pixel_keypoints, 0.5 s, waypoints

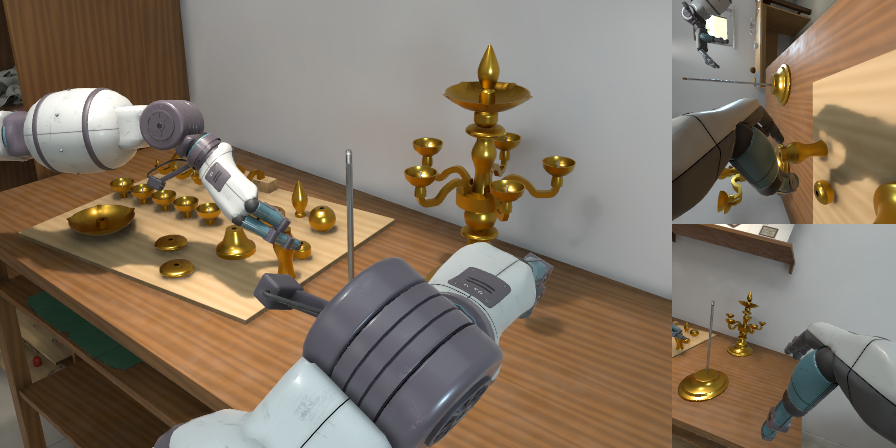R 105 108 675, 5 56 83, 64 -66 40, 119, tips 21 -14 152, 30 130 154, 6 130 155. L -85 12 1322, 71 49 50, -31 -41 86, 39, tips 22 -17 153, 21 -99 155, 9 -54 93. Base. Camera 664, -3 -91 -42

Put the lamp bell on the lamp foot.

R635584500t500500500i500500500 L388396490433452498446476488t500512500i500489500m500500500 B500500500
